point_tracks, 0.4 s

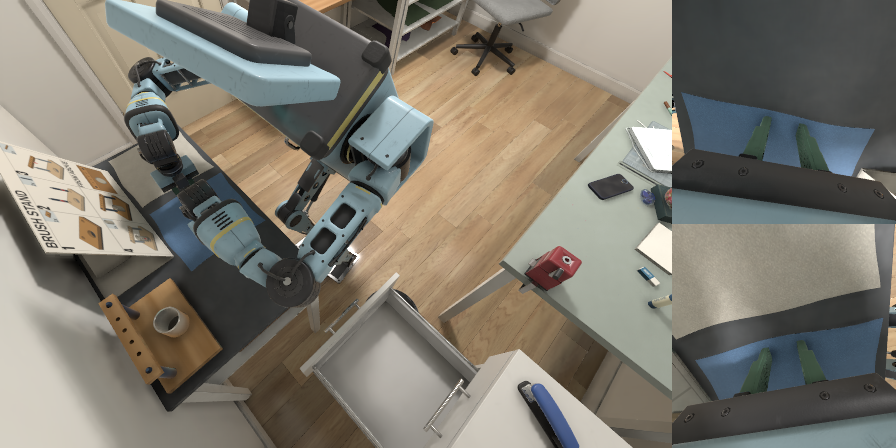R -469 -98 973, -4 50 87, 75 -55 35, 36. L -327 43 899, -3 49 87, -76 56 -34, 36. Base. Camera 1567, 3 -49 -87
0: (170.8, 167.2, 0.869)
1: (178.6, 196.7, 0.963)
2: (194.9, 187.5, 0.983)
10: (210.1, 216.9, 0.794)
11: (214.8, 243.3, 0.889)
12: (231.6, 232.4, 0.908)
base: (0.000, 0.000, 0.000)

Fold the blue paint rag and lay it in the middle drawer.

0: (171.5, 168.8, 0.875)
1: (180.9, 197.1, 0.971)
2: (194.3, 189.6, 0.987)
10: (211.1, 218.4, 0.801)
11: (217.2, 243.5, 0.898)
12: (230.9, 234.5, 0.913)
